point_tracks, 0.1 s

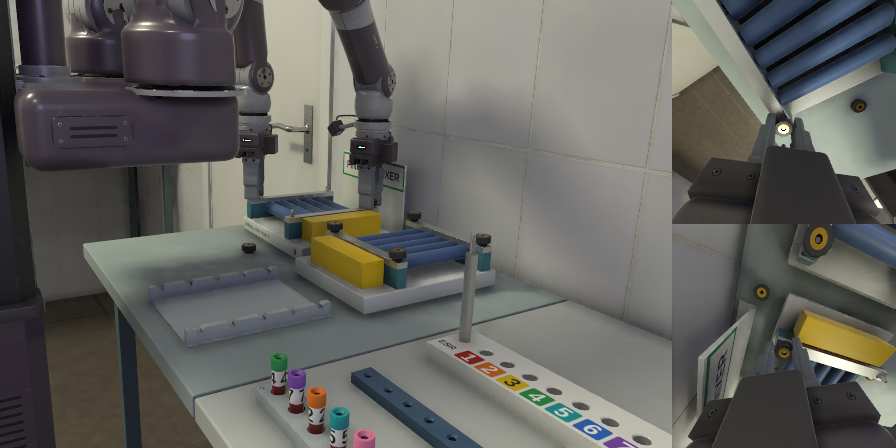R 66 -45 1185, -2 97 25, -47 21 -86, 24. L -163 -64 1234, -2 97 25, -13 24 -96, 25. Base. Camera 339, 3 -97 -25
0: (371.6, 136.9, 1.155)
1: (374.1, 197.7, 1.204)
2: (364.3, 201.8, 1.166)
10: (252.4, 130.1, 1.205)
11: (250.2, 192.9, 1.213)
12: (256.1, 188.6, 1.256)
base: (0.000, 0.000, 0.000)

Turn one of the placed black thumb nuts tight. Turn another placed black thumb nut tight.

0: (371.7, 136.3, 1.156)
1: (377.1, 198.1, 1.196)
2: (361.7, 200.1, 1.177)
10: (252.3, 130.1, 1.205)
11: (246.7, 192.1, 1.220)
12: (259.7, 189.3, 1.249)
